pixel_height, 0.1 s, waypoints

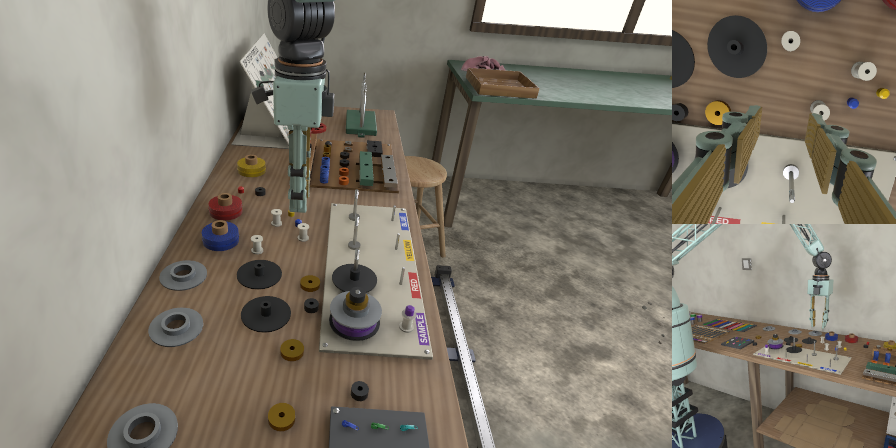R -46 460 811, 1 100 -1, 4 1 100, 49. Base. Camera 610, 3 55 84, 100 -6 0

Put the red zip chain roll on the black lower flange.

R263181137501500501500
